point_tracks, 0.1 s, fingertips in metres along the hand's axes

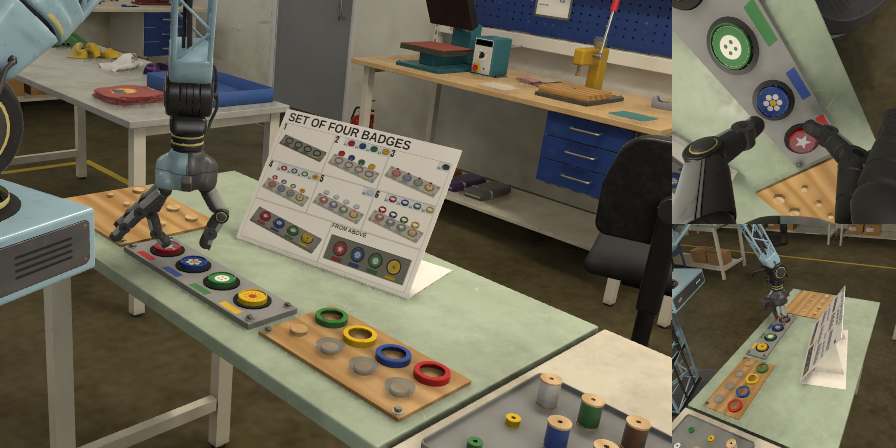R -288 26 1497, -9 93 35, -99 -4 -14, 53, tips 0 -39 176, 30 124 157, 0 37 178, -30 125 157. Camera 615, 9 -94 -34
0: (185.7, 176.5, 1.455)
1: (203.5, 237.2, 1.502)
2: (164.8, 235.7, 1.492)
3 thumb: (0.000, -0.039, 0.176)
4 index: (0.030, 0.124, 0.157)
5 middle: (0.000, 0.037, 0.178)
6 ring: (-0.030, 0.125, 0.157)

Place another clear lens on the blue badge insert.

0: (201.9, 184.4, 1.421)
1: (219.5, 246.6, 1.467)
2: (179.8, 244.7, 1.458)
5 middle: (0.000, 0.036, 0.178)
